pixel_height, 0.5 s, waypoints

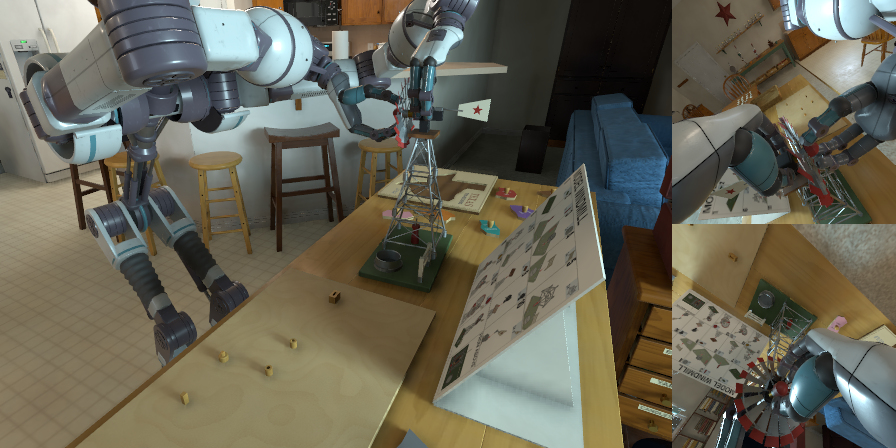R 126 164 899, 91 -1 -41, 3 100 6, 35, tips 22 30 153, 34 86 155, 9 86 155. L 185 152 868, -2 100 -6, 43 6 90, 21, tips 22 -36 153, 29 -77 154, 6 -77 155. Camera 491, -1 44 90, 100 2 0

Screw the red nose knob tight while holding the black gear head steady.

R393113326495502503498t500502500i500498500m500498500 L422109339500500500485t502484496i500510497m500505498
